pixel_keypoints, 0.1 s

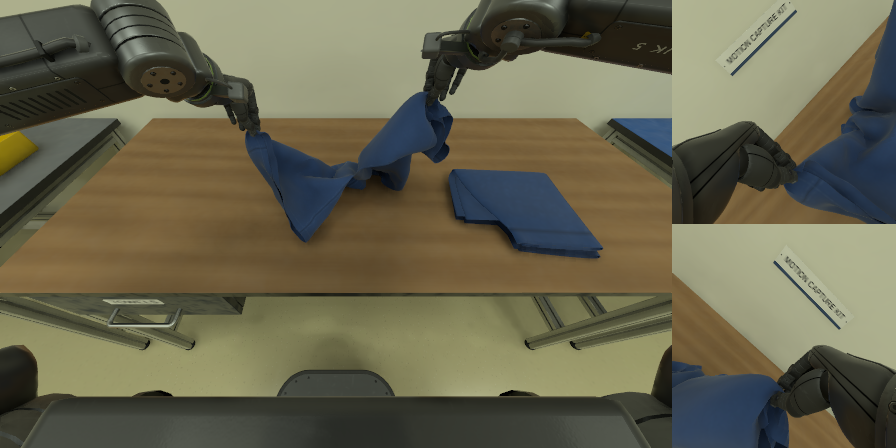R 170 -231 404, 0 39 92, 0 -92 39, 0, tips 13 32 105, 17 45 106, 3 42 106, -10 38 102, -23 40 91. L -160 -186 432, 4 45 89, -17 88 -44, 0, tips 13 -33 106, 18 -44 106, 4 -44 106, -10 -38 102, -24 -40 92. Base. Head 0 52. Camera 1269, 0 -62 -79

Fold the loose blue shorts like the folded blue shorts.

R632167446593306464592293464t504533482i499481491m501488493r500500500l500500500 L360219418396342442401326448t505463480i498521490m501510495r500499500l500499500 E500500
